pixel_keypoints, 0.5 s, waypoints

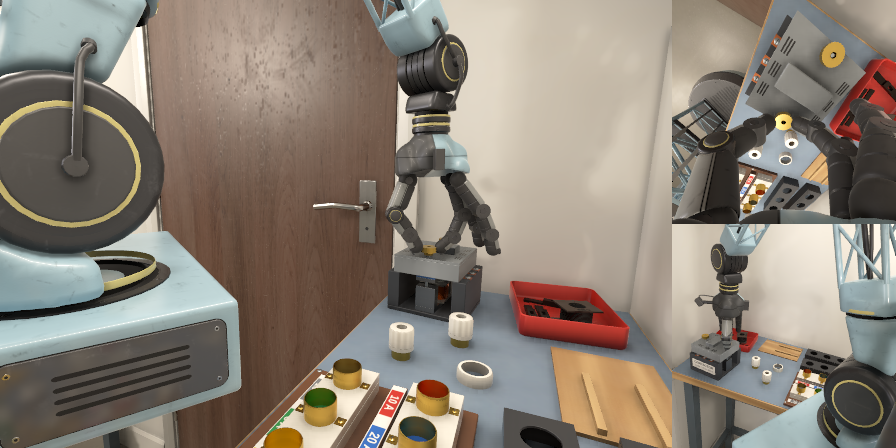R 158 29 626, 3 99 17, 100 -2 -4, 20, tips 0 -23 175, 30 94 176, 0 20 178, -30 95 176. Camera 264, 0 -99 -17

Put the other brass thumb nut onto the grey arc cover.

R593418503585523512597526485t500508497i500500501m500486495r500500500
